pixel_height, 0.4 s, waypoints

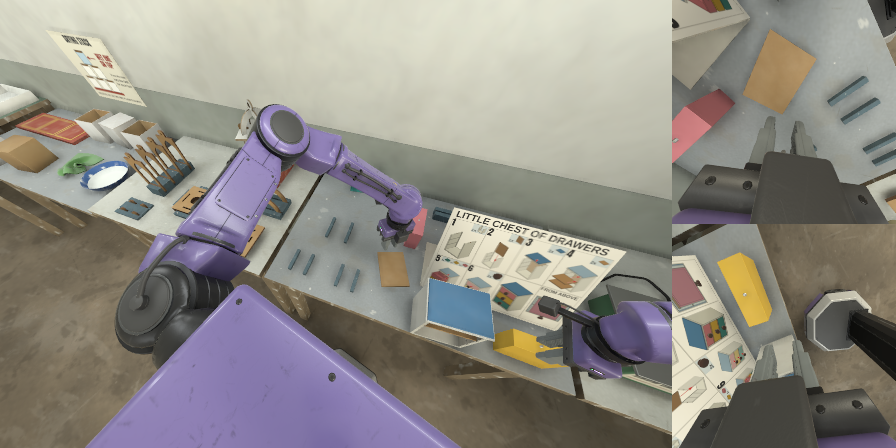R 449 544 58, 0 100 0, -49 0 -87, 24. L 175 636 374, 0 100 0, -95 1 -32, 24. Base. Camera 772, 0 81 58, 100 0 0

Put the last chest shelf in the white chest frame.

R545348227500499500500 L388243136 B500500454
